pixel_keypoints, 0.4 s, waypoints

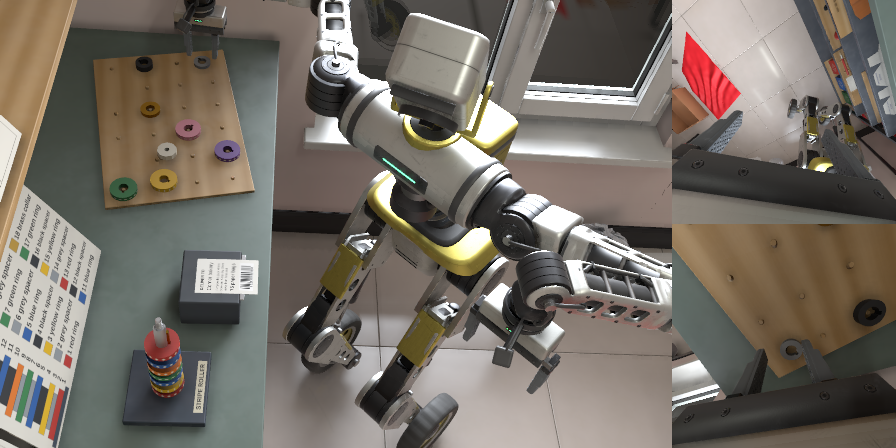R -313 -404 1875, -9 61 78, -99 -13 -1, 49. L 247 200 1196, -9 61 78, -72 -59 37, 110. Base. Camera 1323, 9 -61 -78

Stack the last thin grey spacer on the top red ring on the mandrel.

R364172511381237511352231510 L686635500 B500500500
